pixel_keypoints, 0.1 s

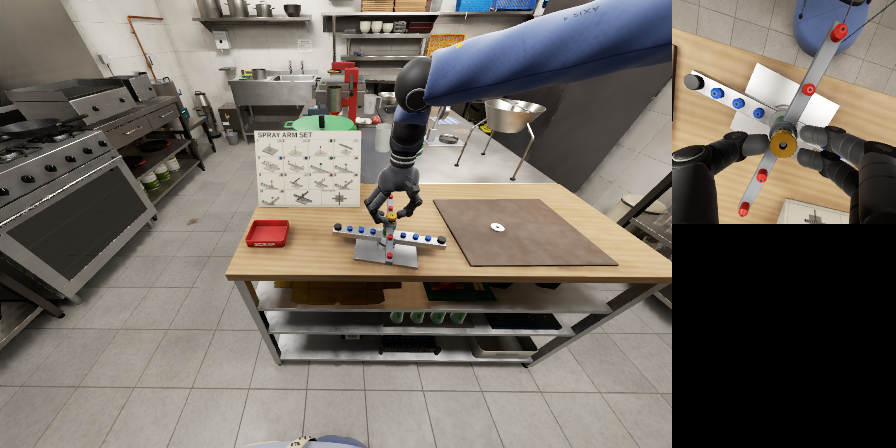R 167 -18 679, 0 76 65, -98 14 -16, 32, tips 0 -28 159, 15 27 160, -15 26 160. Base. Camera 1409, 0 -76 -65

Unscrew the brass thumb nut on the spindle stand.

R560438500561491489546488511t500500500i500501500m500500500 B500500500
